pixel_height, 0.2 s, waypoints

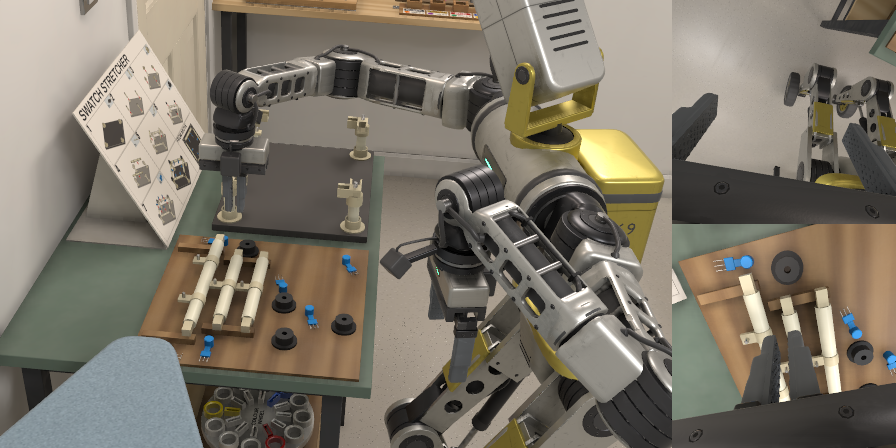R -135 784 1304, 0 100 -1, 100 0 -8, 9. L 175 696 850, 0 100 0, -11 0 99, 110. Base. Camera 920, 3 53 85, 100 -5 0

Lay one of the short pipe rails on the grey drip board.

R219224112500501500524 L446339223
